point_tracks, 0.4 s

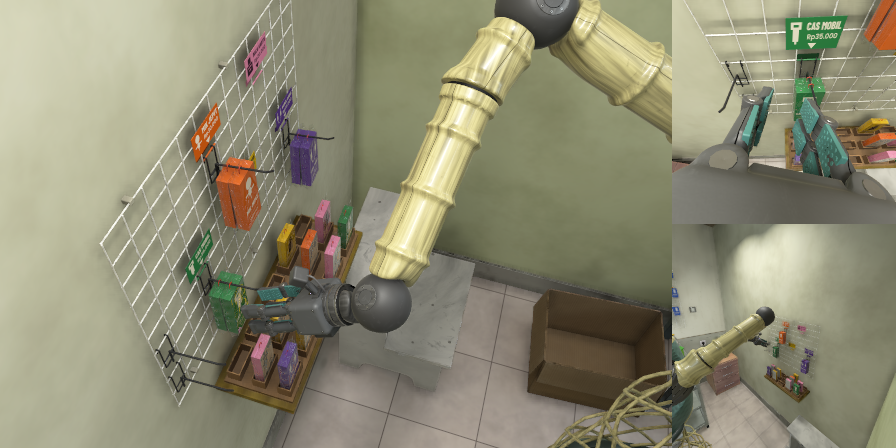R -118 142 1049, -80 13 59, 47 -49 73, 38. Base. Camera 1301, 0 -63 -78
0: (320.1, 305.3, 0.978)
1: (253.4, 319.4, 1.028)
2: (272.8, 298.7, 1.071)
base: (0.000, 0.000, 0.000)

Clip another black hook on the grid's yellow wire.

0: (308.3, 367.0, 0.946)
1: (233.8, 373.3, 0.982)
2: (249.3, 342.1, 1.018)
